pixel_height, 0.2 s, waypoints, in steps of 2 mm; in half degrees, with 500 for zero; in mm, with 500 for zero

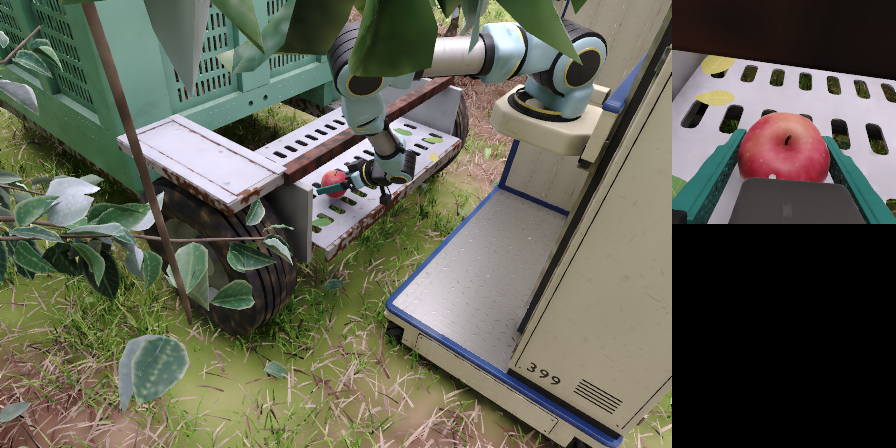R 23 711 1040, -67 57 47, 57 -1 82, 76. Camera 1082, 3 63 77, 100 -6 0

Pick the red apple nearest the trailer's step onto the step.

R325185178500500500494
